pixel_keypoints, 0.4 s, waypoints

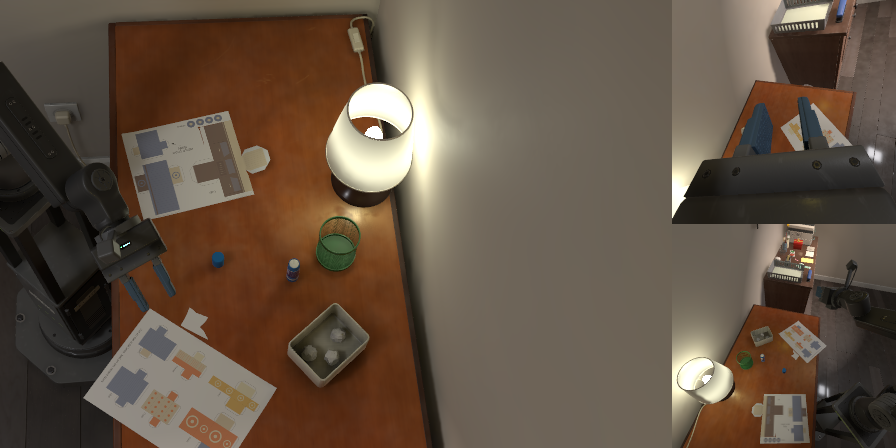R -264 104 1320, 47 87 14, -86 49 -14, 33. Camera 2462, 9 -41 -91

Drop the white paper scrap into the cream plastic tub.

R317517601365603605335626604
